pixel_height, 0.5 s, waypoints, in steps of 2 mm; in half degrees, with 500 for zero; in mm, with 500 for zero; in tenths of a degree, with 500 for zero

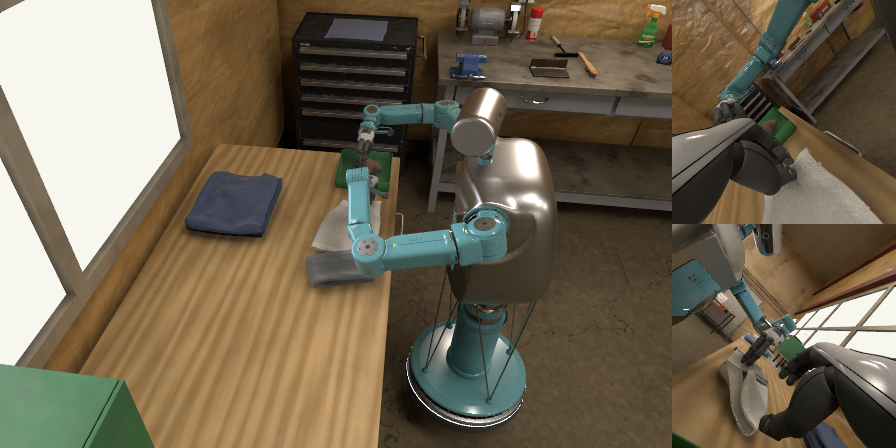R 103 1024 1578, -17 77 -61, -21 -63 -74, 56, tips 15 11 124, 22 82 126, 4 83 125. L 124 1060 1399, 4 99 15, -27 15 -95, 0, tips 16 -42 123, 21 -57 126, 4 -52 124. Base. Camera 1979, 0 64 77, 100 -1 0

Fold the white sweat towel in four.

R360177459505500499503t500499500i500501500m500501500 L367198465508500497500t504467481i499526487m500509495 B500500500
